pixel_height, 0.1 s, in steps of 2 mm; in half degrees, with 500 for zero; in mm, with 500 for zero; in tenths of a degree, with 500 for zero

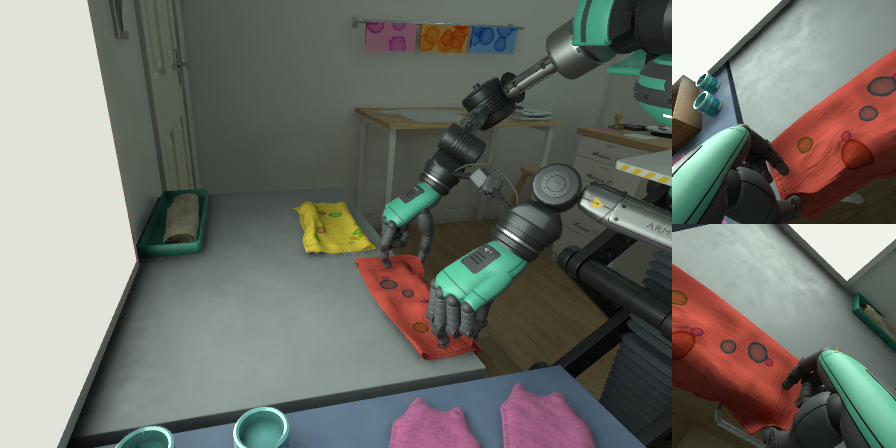R 135 346 663, 8 100 3, -97 8 -22, 29, tips 15 19 124, 15 81 125, 6 44 74, -10 40 66, -21 39 59. L 172 346 451, 8 100 2, 97 -9 23, 14, tips 15 -26 125, 15 -68 125, 7 -44 75, -10 -40 66, -21 -39 59. Base. Camera 1089, 1 39 92, 100 -2 0

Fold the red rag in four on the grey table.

R408258371500500499506t500496500i500503500m500500500r500500499l500500500 L458332371500500500501t500500500i500501500m500500500r500500499l500500500 B500500500
